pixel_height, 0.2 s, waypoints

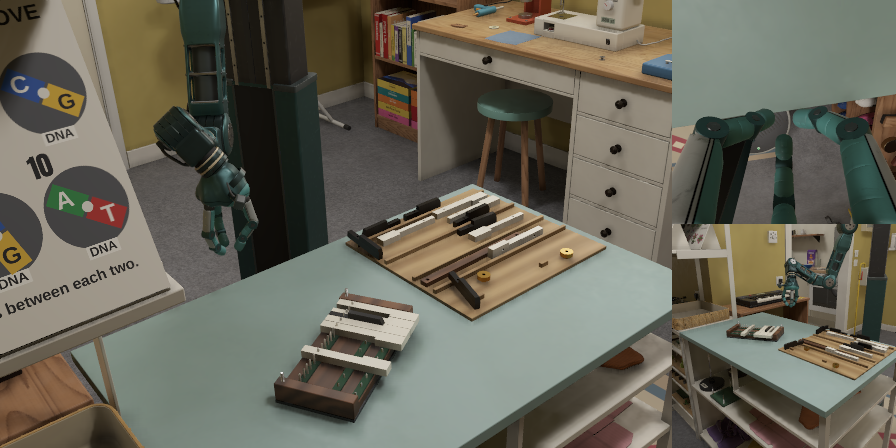R -250 722 1295, -2 100 -5, -100 -2 3, 22, tips 0 -20 152, 17 10 152, -16 9 152. Base. Camera 836, -3 47 88, 100 6 0

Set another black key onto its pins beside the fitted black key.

R227243114t500500500i501500500m499500500 B501500507
